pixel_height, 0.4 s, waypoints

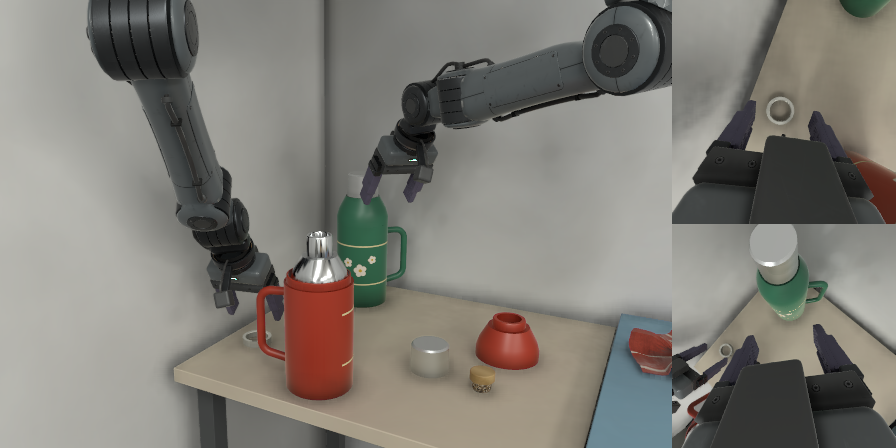R 97 224 1113, -25 82 51, 92 4 39, 80. L -141 405 1008, 15 86 49, 95 0 -30, 77. Base. Camera 475, 0 24 97, 100 0 0

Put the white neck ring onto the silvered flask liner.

R388193251 L253316051499500501500 B500500500
